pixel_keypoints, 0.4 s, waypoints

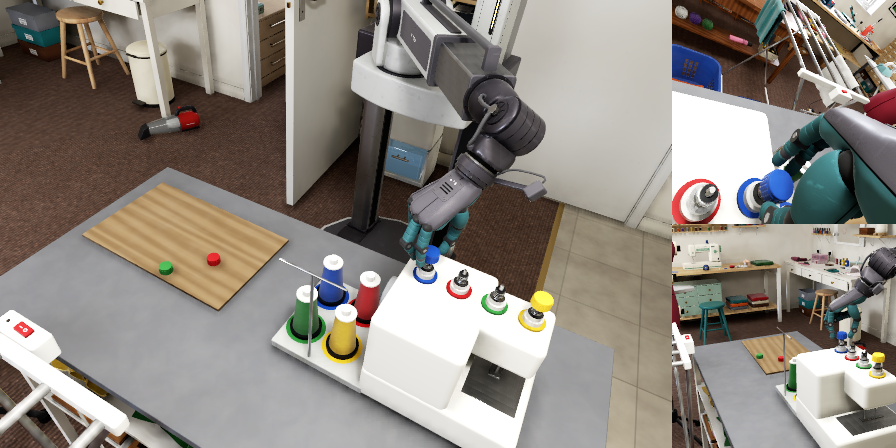R 153 46 764, -6 76 65, -90 25 -36, 35, tips 14 22 122, 24 72 123, 6 71 122, -8 29 67, -18 30 59. Base. Camera 798, 6 -76 -65

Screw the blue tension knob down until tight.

R609452501595522516591559484t501501501i499501500m500501500r499502509l500501510 B500500500
